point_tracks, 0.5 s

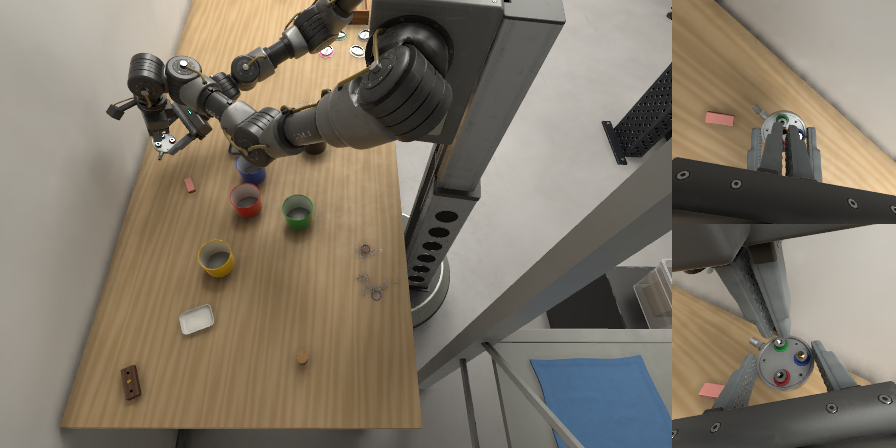R -467 -228 1082, -77 63 9, -61 -77 17, 64. L -473 -233 1040, -29 42 86, -41 -86 29, 6. Base. Camera 1724, 1 -50 -87
0: (197.3, 111.2, 1.072)
1: (173.1, 151.2, 1.075)
2: (156.6, 128.6, 1.089)
10: (150.4, 103.3, 0.937)
11: (154.1, 130.6, 1.044)
12: (156.9, 138.4, 1.036)
base: (0.000, 0.000, 0.000)

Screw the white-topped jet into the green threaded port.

0: (197.3, 111.2, 1.072)
1: (172.1, 149.8, 1.076)
2: (157.6, 129.8, 1.089)
10: (151.8, 109.2, 0.950)
11: (155.2, 136.1, 1.056)
12: (157.4, 142.1, 1.051)
